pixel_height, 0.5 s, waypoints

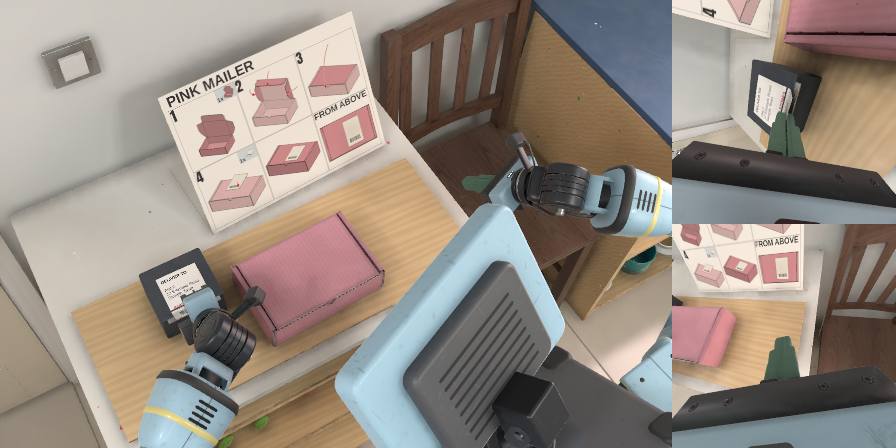R 281 1196 846, -59 64 48, 63 1 77, 0. L -209 1249 608, -35 71 61, 35 70 -62, 0. Base. Camera 1355, 2 85 53, 100 -3 0

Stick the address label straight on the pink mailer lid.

R470182159500500500501 L189292149500500500500
